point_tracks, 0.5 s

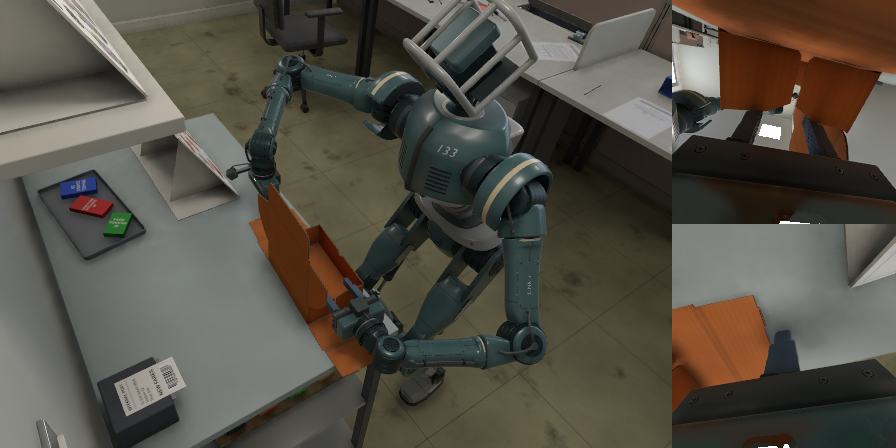R -205 -51 1414, -7 72 69, -49 -63 60, 0. L 0 152 1147, -52 -57 64, -85 32 -41, 54. Base. Camera 983, 7 -72 -70
0: (262.4, 172.5, 1.331)
1: (265.0, 207.5, 1.408)
2: (262.2, 203.2, 1.420)
10: (363.4, 324.0, 1.070)
11: (321.2, 294.0, 1.132)
12: (348.2, 282.2, 1.162)
base: (0.000, 0.000, 0.000)

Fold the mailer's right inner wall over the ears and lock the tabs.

0: (263.3, 178.5, 1.334)
1: (266.0, 213.1, 1.411)
2: (263.2, 208.8, 1.423)
10: (363.0, 326.7, 1.080)
11: (320.9, 297.7, 1.143)
12: (347.9, 285.9, 1.174)
